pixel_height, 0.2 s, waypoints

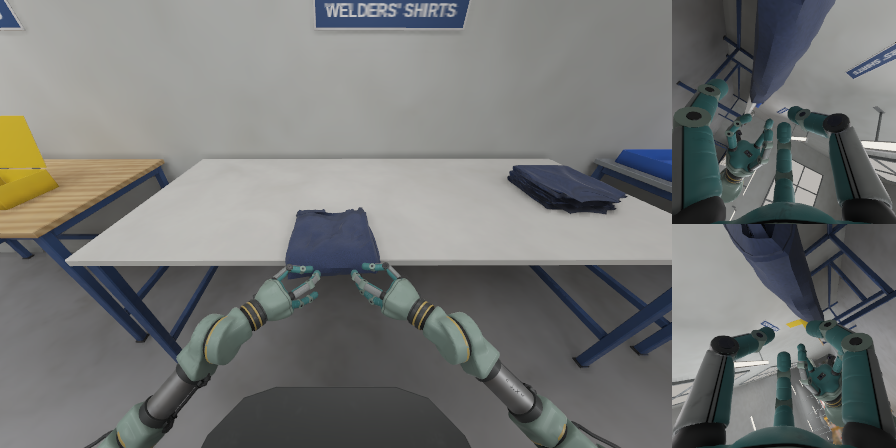R 67 442 391, -69 7 72, -63 44 -64, 38, tips 0 -21 148, 32 19 148, -20 12 148. L -62 443 391, 68 8 73, -64 -43 64, 53, tips 0 14 147, 66 -38 148, -12 -7 147. Base. Head 0 36. Camera 496, 0 58 81, 100 0 0

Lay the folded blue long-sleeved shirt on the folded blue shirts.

R361274054499500499502t500508499i519511501m509496499 L311274053500500501503i505497499m500500500 B500500500 E500500
